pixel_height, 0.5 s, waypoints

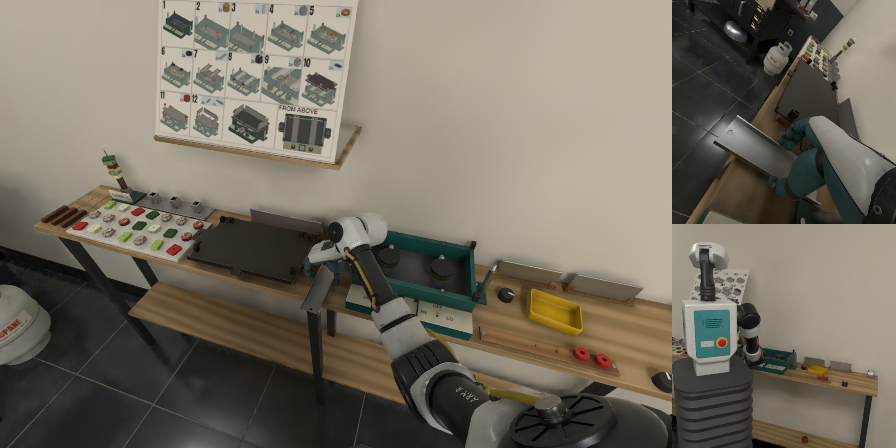R -31 643 518, 0 100 0, -95 0 32, 48, tips 15 15 125, 24 77 125, 7 78 125, -10 40 66, -21 39 59. Base. Head -28 40. Camera 662, 0 65 76, 100 -1 0

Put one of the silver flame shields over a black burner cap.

R322278015500500500482t502528493i499485497m499486496r500500497l501501497 B500500500
